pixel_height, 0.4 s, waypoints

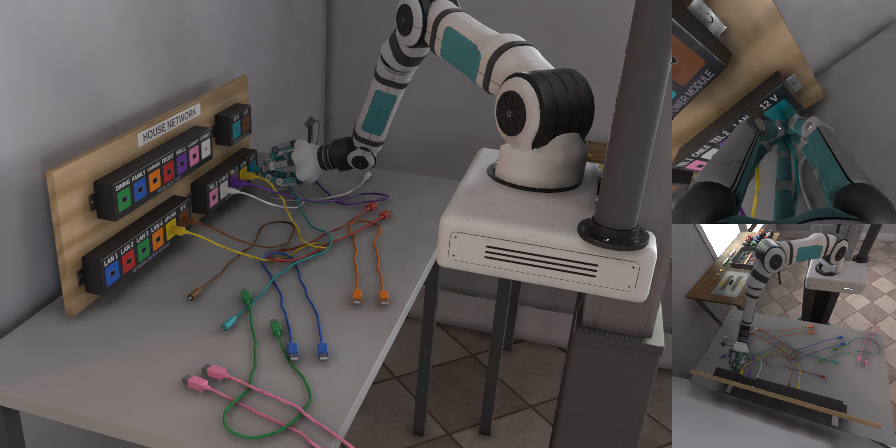R -149 640 1719, -90 31 32, 29 95 -11, 1, tips 0 -4 143, 8 0 145, 6 9 147, -6 9 147, -8 0 145. Base. Camera 707, 1 41 91, 100 -3 0

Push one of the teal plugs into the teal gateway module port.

R265167066501500500517t500482503i514493501m508510499r493510500l487493501 B501500502
